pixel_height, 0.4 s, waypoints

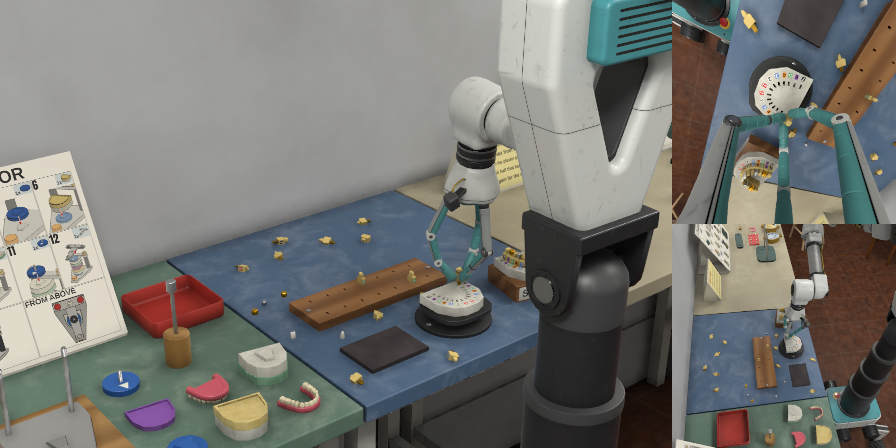R 194 801 1545, -5 100 9, -51 -10 85, 6, tips 0 -2 198, 12 7 199, -12 6 199. Base. Camera 869, 0 42 91, 100 1 0

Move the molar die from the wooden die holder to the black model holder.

R460275065500500500494t500505498i491497497m510496497
